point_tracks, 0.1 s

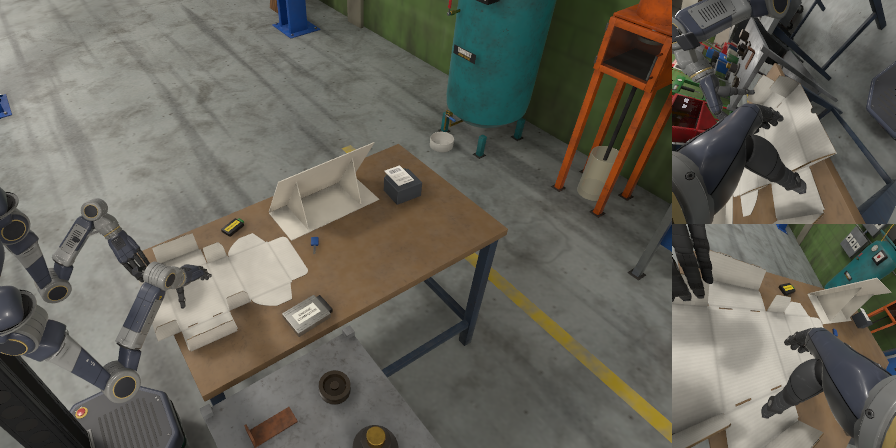R -468 215 1619, 4 72 69, 25 -68 69, 96, tips 15 -12 123, 21 106 124, 4 106 125, -13 107 121, -28 105 102. L -674 148 1696, 26 59 76, -55 -56 62, 96, tips 15 12 123, 21 -105 124, 4 -106 126, -12 -107 121, -28 -101 104. Base. Camera 2186, -4 -72 -69
0: (180.9, 264.7, 1.535)
1: (182.0, 303.5, 1.578)
2: (198.0, 275.8, 1.659)
3: (0.015, -0.012, 0.123)
4: (0.021, 0.106, 0.124)
5: (0.004, 0.106, 0.125)
6: (-0.013, 0.107, 0.121)
7: (-0.028, 0.105, 0.102)
10: (115.3, 246.9, 1.604)
11: (131.1, 256.4, 1.732)
12: (141.5, 277.4, 1.660)
13: (0.015, 0.012, 0.123)
14: (0.021, -0.105, 0.124)
15: (0.004, -0.106, 0.126)
16: (-0.012, -0.107, 0.121)
17: (-0.028, -0.101, 0.104)
base: (0.000, 0.000, 0.000)

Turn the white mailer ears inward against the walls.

0: (180.9, 264.0, 1.549)
1: (182.0, 302.4, 1.592)
2: (197.9, 275.0, 1.673)
3: (0.015, -0.008, 0.124)
4: (0.021, 0.098, 0.125)
5: (0.004, 0.101, 0.125)
6: (-0.013, 0.102, 0.121)
7: (-0.028, 0.102, 0.104)
10: (116.5, 245.4, 1.620)
11: (132.3, 255.1, 1.746)
12: (142.4, 275.3, 1.676)
13: (0.015, 0.004, 0.125)
14: (0.021, -0.097, 0.126)
15: (0.004, -0.102, 0.126)
16: (-0.012, -0.102, 0.121)
17: (-0.028, -0.096, 0.106)
